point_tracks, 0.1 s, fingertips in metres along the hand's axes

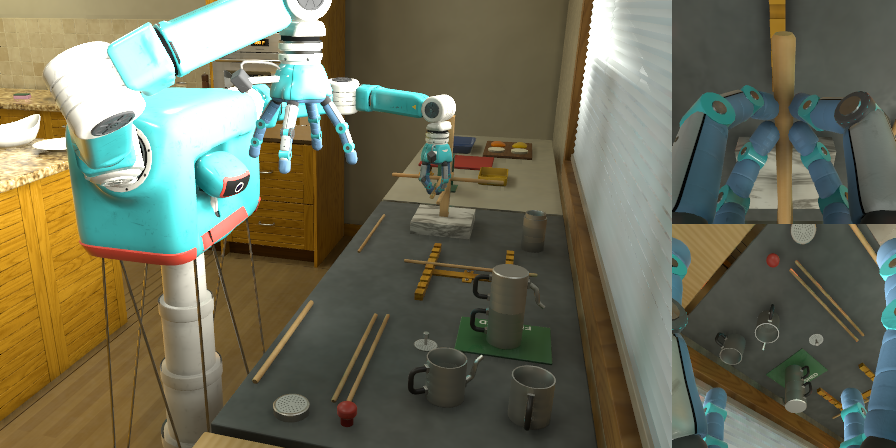R -49 -101 896, 0 94 33, 27 -32 91, 126, tips 0 -73 123, 72 0 123, 0 72 123, -72 0 123. L 262 -92 1671, 0 95 31, -88 15 -45, 13, tips 0 13 122, 13 0 122, 0 -13 122, -13 0 122. Base. Camera 664, 0 -94 -33
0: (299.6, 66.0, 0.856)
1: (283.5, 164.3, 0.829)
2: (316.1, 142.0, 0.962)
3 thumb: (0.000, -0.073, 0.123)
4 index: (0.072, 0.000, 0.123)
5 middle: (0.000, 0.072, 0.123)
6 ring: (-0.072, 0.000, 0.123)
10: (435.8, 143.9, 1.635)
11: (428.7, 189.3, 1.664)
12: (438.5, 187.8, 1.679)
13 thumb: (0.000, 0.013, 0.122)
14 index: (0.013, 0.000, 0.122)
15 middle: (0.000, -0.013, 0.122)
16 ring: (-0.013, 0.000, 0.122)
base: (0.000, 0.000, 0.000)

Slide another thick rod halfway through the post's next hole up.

0: (299.6, 65.9, 0.856)
1: (283.4, 164.2, 0.830)
2: (316.1, 142.0, 0.962)
10: (437.1, 141.4, 1.662)
11: (431.9, 185.8, 1.694)
12: (437.9, 184.9, 1.703)
13 thumb: (0.000, 0.009, 0.120)
14 index: (0.003, -0.001, 0.116)
15 middle: (0.002, -0.004, 0.118)
16 ring: (-0.005, -0.001, 0.118)
